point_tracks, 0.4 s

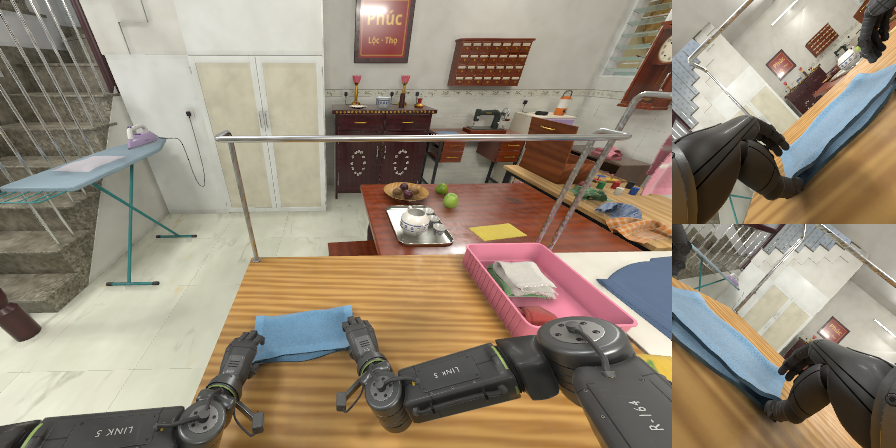R 33 287 611, -15 40 90, -21 -90 37, 36, tips 13 15 104, 18 63 105, 3 64 105, -10 63 102, -24 65 92. L -185 307 578, 4 40 92, -7 92 -39, 38, tips 13 -14 105, 17 -65 105, 3 -65 105, -11 -65 102, -23 -67 92. Base. Head 0 32. Camera 1382, 0 -85 -53
0: (359.6, 339.3, 0.502)
1: (350.8, 350.3, 0.600)
2: (345.6, 326.2, 0.621)
3: (0.013, 0.015, 0.104)
4: (0.018, 0.063, 0.105)
5: (0.003, 0.064, 0.105)
6: (-0.010, 0.063, 0.102)
7: (-0.024, 0.065, 0.092)
10: (235.7, 359.0, 0.468)
11: (254.3, 367.4, 0.566)
12: (259.1, 339.7, 0.589)
13: (0.013, -0.014, 0.105)
14: (0.017, -0.065, 0.105)
15: (0.003, -0.065, 0.105)
16: (-0.011, -0.065, 0.102)
17: (-0.023, -0.067, 0.092)
base: (0.000, 0.000, 0.000)
head: (0.001, 0.557)

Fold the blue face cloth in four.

0: (360.2, 339.2, 0.498)
1: (351.3, 350.9, 0.595)
2: (346.1, 326.8, 0.616)
4: (0.017, 0.064, 0.105)
5: (0.004, 0.064, 0.105)
7: (-0.023, 0.065, 0.092)
10: (234.1, 359.2, 0.462)
11: (253.2, 368.4, 0.560)
12: (258.3, 340.4, 0.584)
13: (0.013, -0.014, 0.104)
15: (0.004, -0.065, 0.105)
head: (0.001, 0.559)
